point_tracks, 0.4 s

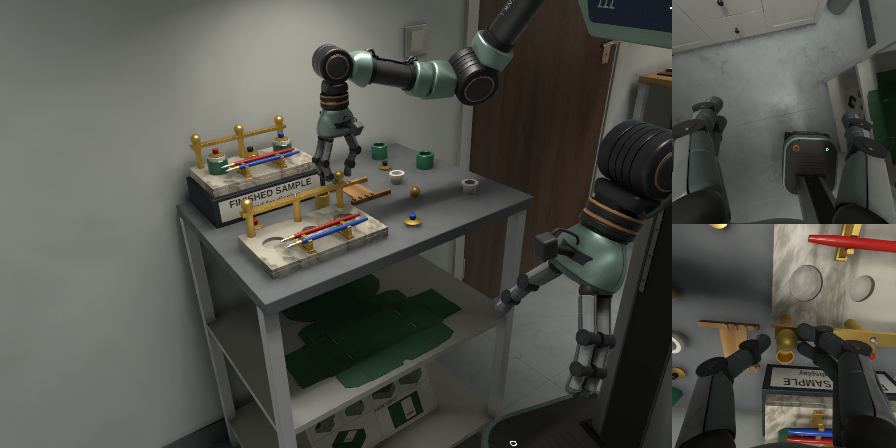R 7 -113 1142, 6 88 47, -77 34 -54, 29, tips 0 -24 146, 12 22 146, -12 22 147. L 243 138 616, -35 88 32, -29 -43 85, 126, tips 0 75 145, 12 -74 147, -12 -74 147. Base. Camera 534, -6 -88 -46
0: (334.8, 118.9, 1.086)
1: (346.5, 168.8, 1.155)
2: (329.7, 175.2, 1.128)
3: (0.000, -0.024, 0.146)
4: (0.012, 0.022, 0.146)
5: (-0.012, 0.022, 0.147)
10: (590.2, 252.3, 0.577)
11: (504.1, 304.6, 0.679)
12: (582.4, 381.6, 0.554)
13: (0.000, 0.075, 0.145)
14: (0.012, -0.074, 0.147)
15: (-0.012, -0.074, 0.147)
base: (0.000, 0.000, 0.000)

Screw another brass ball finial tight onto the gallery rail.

0: (334.2, 118.8, 1.086)
1: (336.8, 167.9, 1.164)
2: (338.4, 176.1, 1.121)
5: (-0.012, 0.022, 0.146)
10: (590.2, 252.2, 0.577)
11: (504.1, 304.5, 0.679)
12: (582.3, 381.5, 0.554)
